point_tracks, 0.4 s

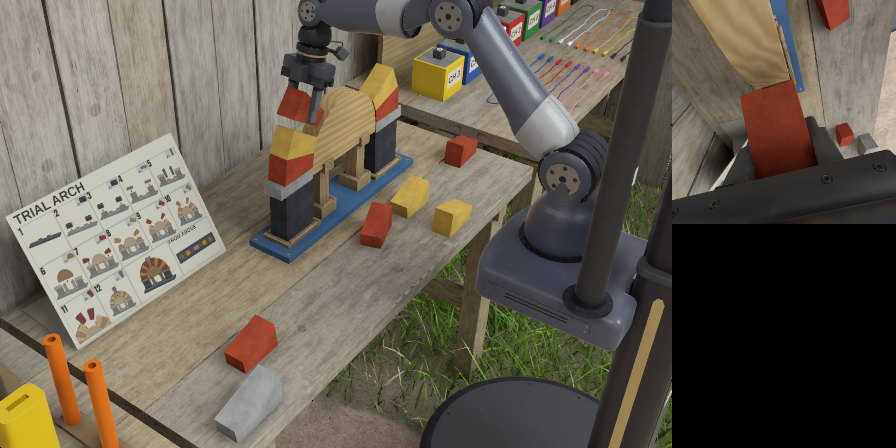R -77 -244 1829, -18 91 37, 81 35 -47, 50. Base. Camera 1197, 1 -81 -59
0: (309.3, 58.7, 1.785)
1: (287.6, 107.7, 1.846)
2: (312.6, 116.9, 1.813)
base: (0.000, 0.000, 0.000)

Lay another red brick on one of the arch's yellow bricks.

0: (309.9, 60.9, 1.787)
1: (289.8, 110.4, 1.846)
2: (311.6, 118.4, 1.817)
